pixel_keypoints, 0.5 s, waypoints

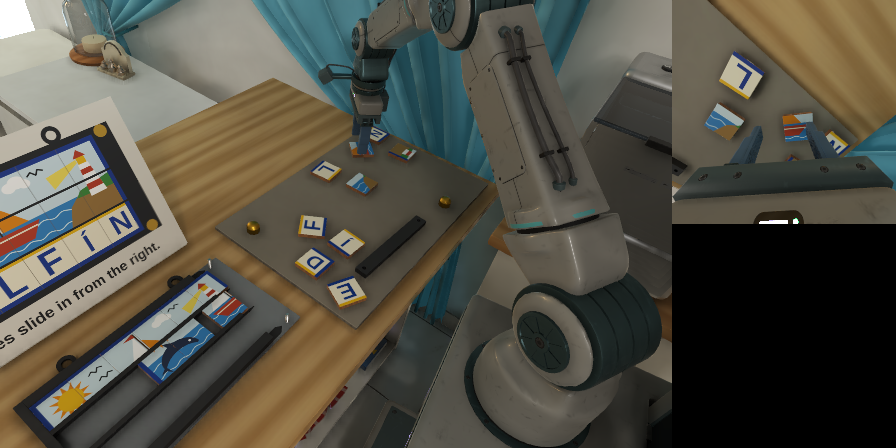R 52 -187 1015, -9 71 70, -13 -70 70, 62. Camera 626, 9 -71 -70

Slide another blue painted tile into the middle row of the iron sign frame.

R535293521531382520523351519
